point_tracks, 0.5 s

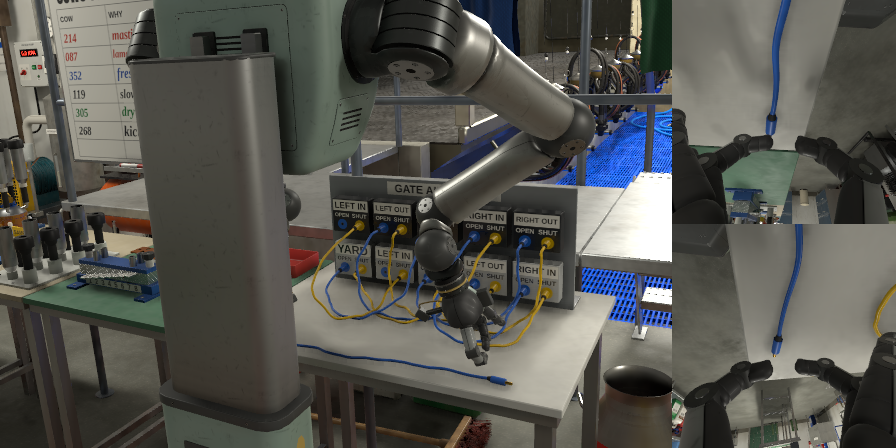R 287 251 1326, 45 87 22, 31 -38 87, 22, tips 0 -21 129, 23 101 130, 0 19 130, -23 100 131. L -200 230 1594, -26 86 45, -52 26 -81, 22, tips 0 21 129, 23 -103 129, 0 -19 130, -23 -101 130. Base. Camera 668, -6 -96 -27
0: (459.6, 301.3, 1.300)
1: (483.9, 360.2, 1.308)
2: (486.6, 348.3, 1.344)
3: (0.000, -0.021, 0.129)
4: (0.023, 0.101, 0.130)
5: (0.000, 0.019, 0.130)
6: (-0.023, 0.100, 0.131)
10: (258.9, 280.2, 1.540)
11: (242.2, 326.6, 1.577)
12: (253.5, 319.6, 1.610)
13: (0.000, 0.021, 0.129)
14: (0.023, -0.103, 0.129)
15: (0.000, -0.019, 0.130)
16: (-0.023, -0.101, 0.130)
base: (0.000, 0.000, 0.000)

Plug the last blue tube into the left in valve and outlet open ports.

0: (463.3, 323.4, 1.318)
1: (485.0, 383.3, 1.320)
2: (489.2, 371.8, 1.356)
4: (0.023, 0.103, 0.128)
6: (-0.023, 0.103, 0.129)
10: (264.5, 291.3, 1.547)
11: (251.5, 335.8, 1.594)
12: (263.4, 327.7, 1.624)
13: (0.000, 0.021, 0.128)
16: (-0.023, -0.103, 0.129)
